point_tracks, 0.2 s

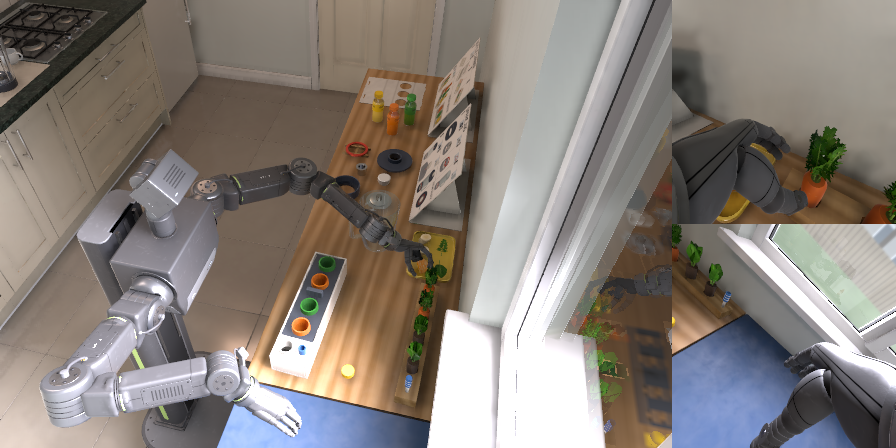R -133 432 1251, 0 70 71, 97 17 -17, 81, tips 13 -10 103, 18 89 104, 3 90 105, -11 90 102, -24 88 86. L 267 140 1739, 37 93 8, -86 37 -36, 47, tips 12 -9 104, 20 -69 105, 5 -69 105, -8 -34 56, -18 -33 50. Base. Camera 2306, 0 -70 -71
0: (270.8, 390.1, 1.165)
1: (254.0, 411.1, 1.259)
2: (296.9, 421.4, 1.242)
3: (0.013, -0.010, 0.103)
4: (0.018, 0.089, 0.104)
5: (0.003, 0.090, 0.105)
6: (-0.011, 0.090, 0.102)
7: (-0.024, 0.088, 0.086)
10: (406.9, 232.4, 1.730)
11: (412.1, 272.5, 1.727)
12: (429.4, 263.8, 1.751)
13: (0.012, -0.009, 0.104)
14: (0.020, -0.069, 0.105)
15: (0.005, -0.069, 0.105)
16: (-0.008, -0.034, 0.056)
17: (-0.018, -0.033, 0.050)
base: (0.000, 0.000, 0.000)

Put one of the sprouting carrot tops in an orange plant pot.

0: (270.9, 390.0, 1.165)
1: (254.1, 411.1, 1.259)
2: (297.0, 421.4, 1.242)
10: (407.4, 234.1, 1.730)
11: (412.7, 274.1, 1.728)
12: (429.8, 265.5, 1.751)
13: (0.012, -0.010, 0.104)
14: (0.020, -0.068, 0.105)
15: (0.005, -0.068, 0.105)
